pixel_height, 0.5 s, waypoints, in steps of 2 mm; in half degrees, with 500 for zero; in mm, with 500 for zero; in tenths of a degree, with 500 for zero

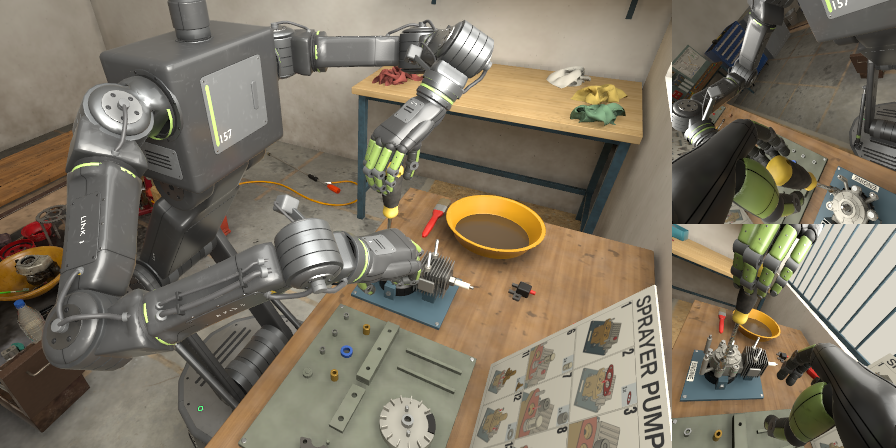R 69 463 482, 14 94 30, 83 -27 49, 46, tips 15 16 124, 23 77 125, 6 77 125, -10 40 66, -21 39 59. L 88 373 629, 0 100 0, 89 0 46, 47, tips 15 -16 124, 21 -78 125, 4 -78 126, -13 -77 121, -28 -80 109. Base. Camera 1476, -1 60 80, 100 2 0

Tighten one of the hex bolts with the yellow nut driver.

R385275506t500500500i499500500m500500500r500500500l500500500 L391177551500406500499t500501500i500500500m500500500r500500500l500500500 B500500500
